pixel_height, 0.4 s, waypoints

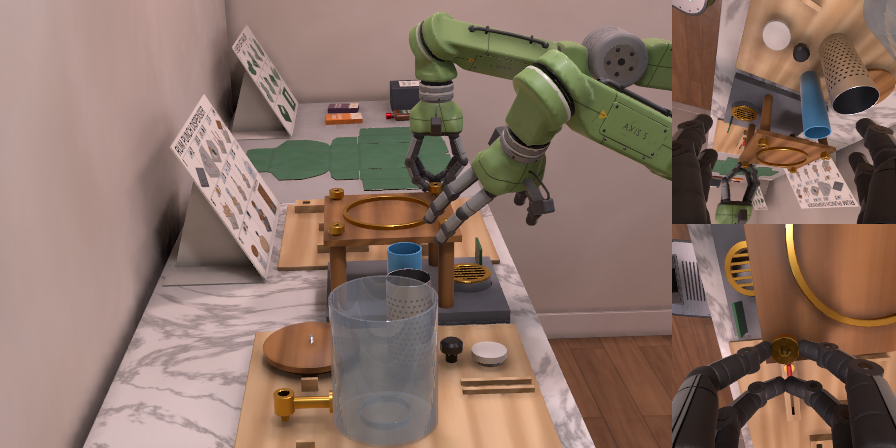R 159 520 1598, -1 100 0, -100 -1 8, 19, tips 18 -17 146, 18 19 146, -18 7 142, -18 -5 142. L 188 455 1231, -24 82 52, -91 0 -42, 126, tips 18 74 146, 18 -74 147, -18 -74 147, -18 74 146. Base. Camera 697, -1 35 94, 100 4 0

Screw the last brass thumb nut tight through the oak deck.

R443182177499604500485t500515494i501478491m500491496r500508496 L482216242t500499501i500500500m500500500r500500500 B500500500
